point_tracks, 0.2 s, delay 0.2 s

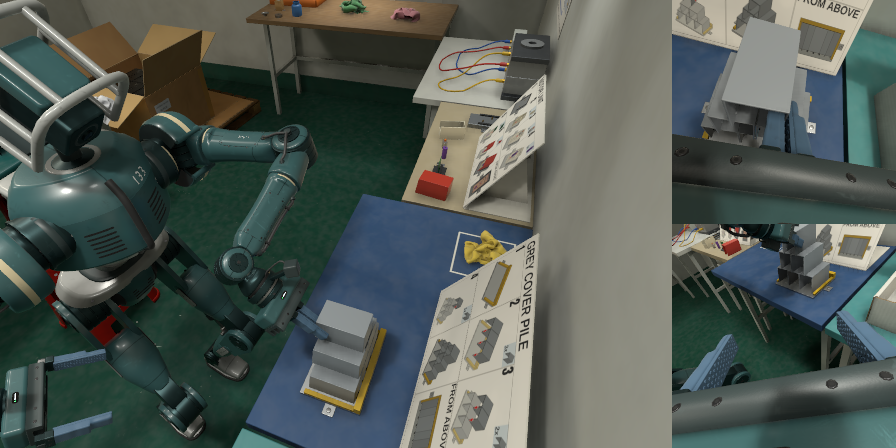R -386 265 647, 85 -8 53, 47 59 -66, 110. L -26 205 755, 76 62 20, -36 66 -66, 2. Base. Camera 826, -4 -72 -70
0: (5.6, 408.8, 0.583)
1: (97.0, 352.7, 0.689)
2: (102.9, 421.4, 0.604)
10: (271.5, 293.7, 0.731)
11: (318.9, 335.0, 0.748)
12: (323.4, 325.2, 0.763)
base: (0.000, 0.000, 0.000)

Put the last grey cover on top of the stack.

10: (270.7, 293.1, 0.731)
11: (316.7, 337.7, 0.743)
12: (324.1, 321.7, 0.767)
